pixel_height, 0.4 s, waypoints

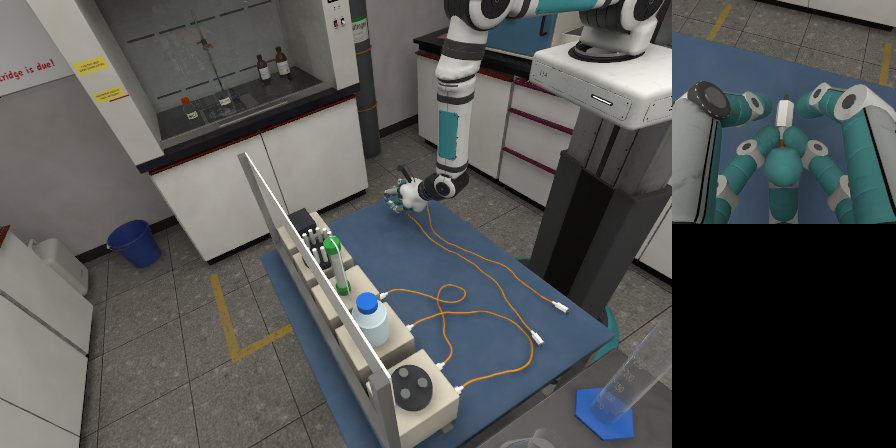R 68 715 880, -54 63 56, 77 63 4, 22, tips 0 -28 146, 27 -9 147, 3 7 147, 12 -17 93, -11 -3 149. Base. Camera 775, -12 66 75, 98 18 0

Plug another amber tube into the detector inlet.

R385204068494466499498t500500500i500500500m495496497r500500500l505502497 B500500500
